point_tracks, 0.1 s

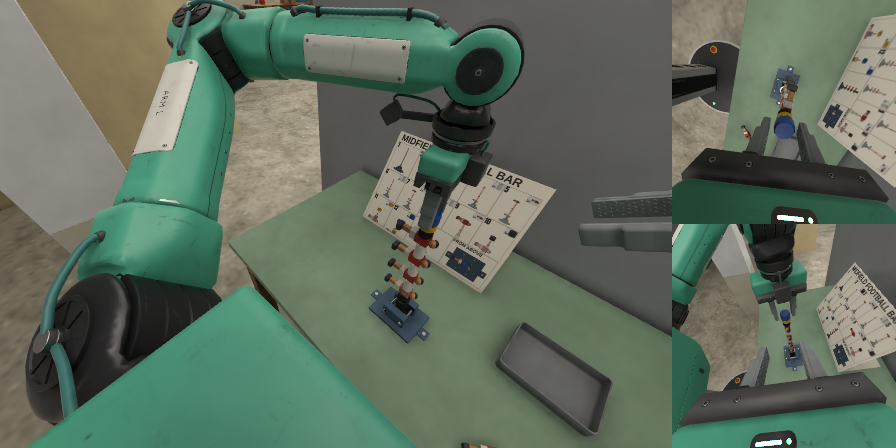R 265 -3 256, -56 2 83, 72 -48 49, 46. L 155 -17 414, 0 73 69, 62 -54 57, 39. Base. Camera 607, 0 -72 -69
0: (884.1, 213.5, 0.156)
1: (595.2, 236.4, 0.240)
2: (609.2, 204.6, 0.272)
10: (455.2, 141.6, 0.331)
11: (438.9, 203.1, 0.430)
12: (423.6, 222.3, 0.397)
base: (0.000, 0.000, 0.000)

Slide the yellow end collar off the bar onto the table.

0: (885.0, 213.7, 0.156)
1: (595.5, 236.5, 0.239)
2: (609.5, 204.7, 0.272)
10: (455.8, 142.5, 0.331)
11: (446.4, 208.0, 0.423)
12: (416.4, 217.8, 0.405)
